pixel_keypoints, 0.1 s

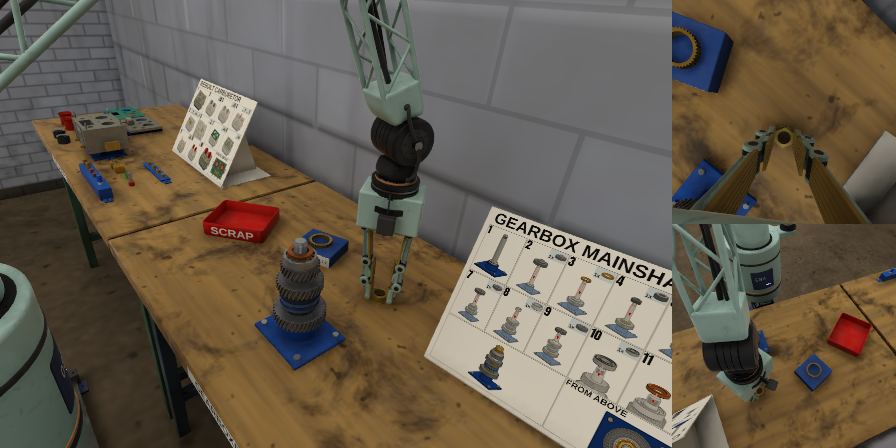R 96 140 874, -6 87 50, 96 19 -23, 33. Camera 578, 5 -87 -50

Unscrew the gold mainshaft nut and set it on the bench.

R550526501522587506564603495
